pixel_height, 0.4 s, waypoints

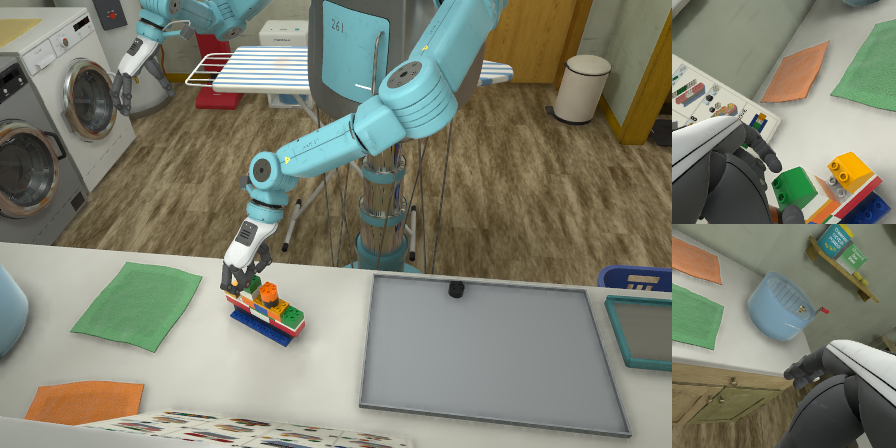R -458 511 993, 0 100 0, -73 0 -69, 96, tips 15 -12 123, 21 106 124, 4 106 125. L -193 686 586, 4 100 -3, 55 0 83, 24, tips 16 -20 106, 17 -74 108, 7 -44 64. Base. Camera 794, -3 68 73, 100 5 0

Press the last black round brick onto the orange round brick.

R148100282 L291270128501490501493t500497500i500505499m499501510 B500500500
